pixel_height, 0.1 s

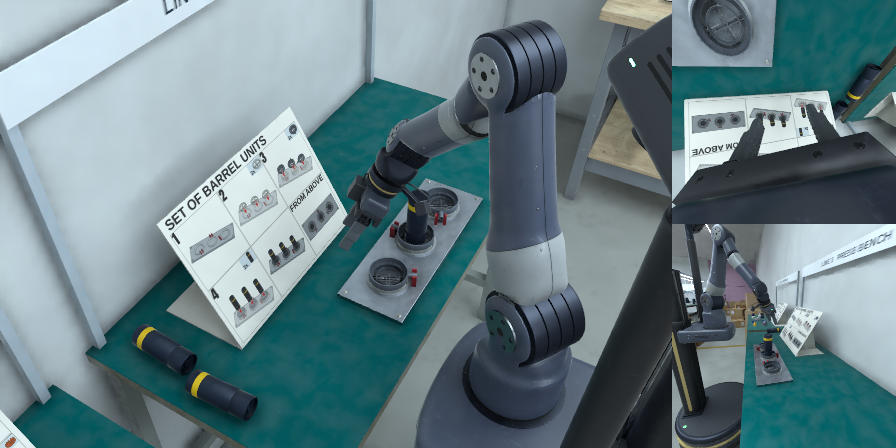R 14 887 907, -48 87 -6, -11 -13 -99, 62. Base. Camera 1069, -1 69 72, 100 1 0

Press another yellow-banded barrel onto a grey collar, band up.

R329244179494504483500 B500500500
